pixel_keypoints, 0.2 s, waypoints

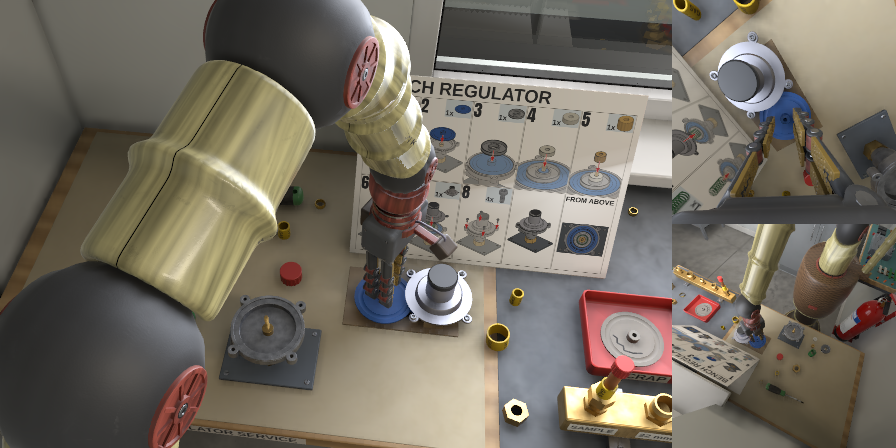R 79 91 1068, -1 61 79, -60 63 -49, 30. Camera 950, 1 -61 -79

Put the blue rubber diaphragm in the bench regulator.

R553525510
